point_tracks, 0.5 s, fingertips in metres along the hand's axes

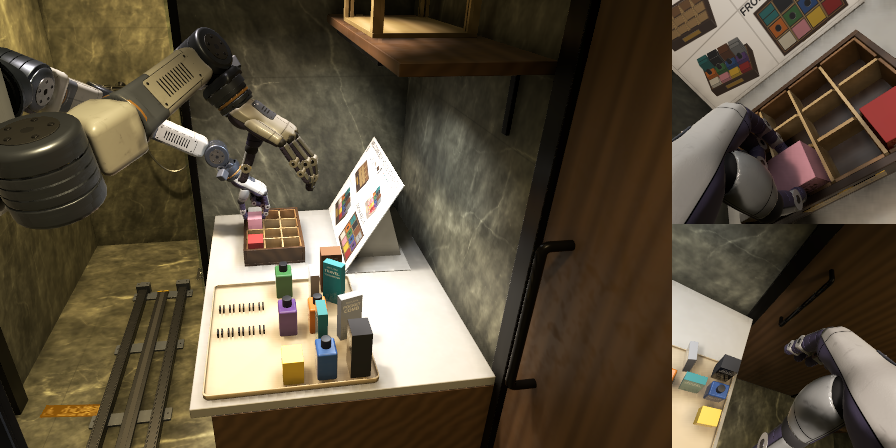R -101 -79 846, -1 88 47, 100 5 -6, 96, tips 15 -12 123, 21 106 124, 4 106 125, -13 107 122, -28 104 102. L -249 -27 1520, -5 89 46, -98 4 -17, 24, tips 15 -20 124, 15 -72 126, 7 -45 63, -10 -42 56, -22 -42 51. Base. Camera 772, 1 -88 -47
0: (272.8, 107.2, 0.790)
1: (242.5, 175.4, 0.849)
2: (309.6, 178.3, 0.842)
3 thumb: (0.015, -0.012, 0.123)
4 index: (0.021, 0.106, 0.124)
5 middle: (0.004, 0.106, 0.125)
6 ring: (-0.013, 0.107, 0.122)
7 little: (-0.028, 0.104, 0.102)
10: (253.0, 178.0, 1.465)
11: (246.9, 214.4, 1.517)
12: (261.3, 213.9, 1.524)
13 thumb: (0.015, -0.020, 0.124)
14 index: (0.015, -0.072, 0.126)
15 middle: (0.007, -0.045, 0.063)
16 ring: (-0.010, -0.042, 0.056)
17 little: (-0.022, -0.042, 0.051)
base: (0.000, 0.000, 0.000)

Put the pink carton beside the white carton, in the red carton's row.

0: (272.7, 107.1, 0.790)
1: (242.4, 175.3, 0.849)
2: (309.5, 178.2, 0.842)
10: (253.2, 182.2, 1.470)
11: (249.7, 218.2, 1.523)
12: (259.1, 217.9, 1.528)
13 thumb: (0.015, -0.026, 0.123)
14 index: (0.016, -0.066, 0.125)
17 little: (-0.021, -0.041, 0.052)
